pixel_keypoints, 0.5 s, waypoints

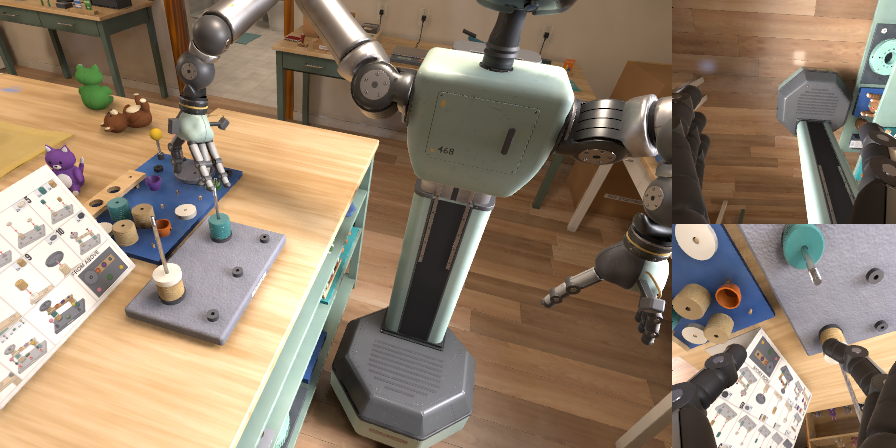R -344 -119 969, -22 88 43, 80 41 -43, 65, tips 0 -42 145, 23 101 131, 0 41 147, -23 101 131. L 438 148 694, -6 77 63, -95 -25 20, 126, tips 0 76 145, 23 -74 147, 0 -74 147, -23 -74 147. Base. Camera 1611, 7 -77 -63

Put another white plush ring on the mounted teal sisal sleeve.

R345338565333403560365413583t500500500i500502498m500500500r500501499 L795554500713612500806650500 B500500500
